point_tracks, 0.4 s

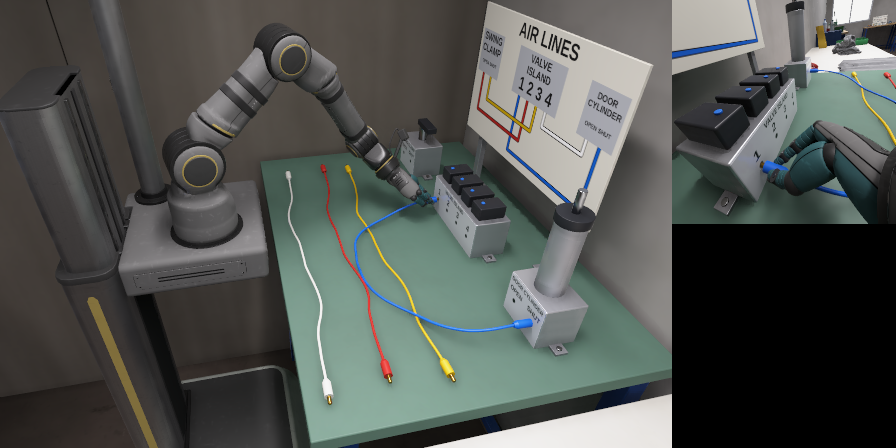R 227 -61 1145, 72 37 59, 21 69 -69, 2, tips 13 28 104, 13 47 106, 5 37 54. Base. Camera 655, 0 -82 -58
0: (396.6, 177.3, 1.074)
1: (426.6, 195.2, 1.152)
2: (429.8, 201.1, 1.137)
3: (0.013, 0.028, 0.104)
4: (0.013, 0.047, 0.106)
5: (0.005, 0.037, 0.054)
base: (0.000, 0.000, 0.000)

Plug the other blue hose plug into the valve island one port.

0: (400.6, 175.8, 1.075)
1: (430.5, 193.9, 1.153)
2: (433.4, 199.3, 1.139)
3: (0.019, 0.067, 0.081)
4: (0.024, 0.004, 0.074)
5: (0.005, 0.038, 0.053)
